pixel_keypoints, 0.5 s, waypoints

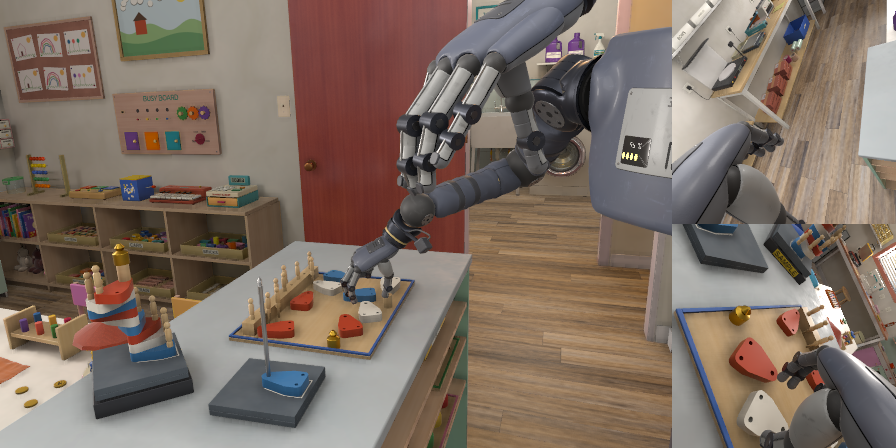R 75 157 1190, 1 87 48, -98 10 -15, 56, tips 15 11 125, 24 83 125, 6 83 125, -10 40 66, -21 39 60. L 113 -46 429, 5 96 26, 95 -13 30, 96, tips 15 12 123, 21 -106 124, 4 -106 125, -13 -107 122, -28 -104 102. Base. Camera 541, -5 -96 -26

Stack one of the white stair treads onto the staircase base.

R534540508552604507516611508t500500500i501500500m500501500r500500500l500500500 L641177500698404500573426500
